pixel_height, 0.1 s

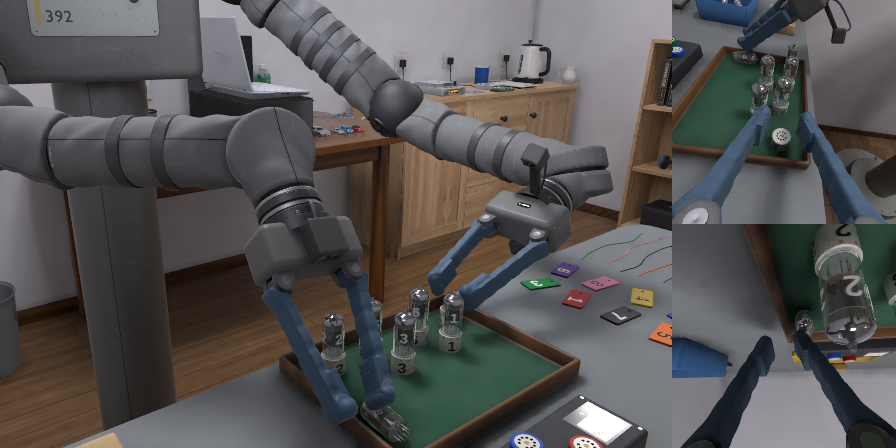R 22 301 410, 35 70 -62, 81 10 58, 25. L 144 295 613, -73 41 -56, -61 1 80, 33. Camera 346, 0 34 94, 100 -1 0

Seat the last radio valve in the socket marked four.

R373388047500500500501 L455286051500500500500
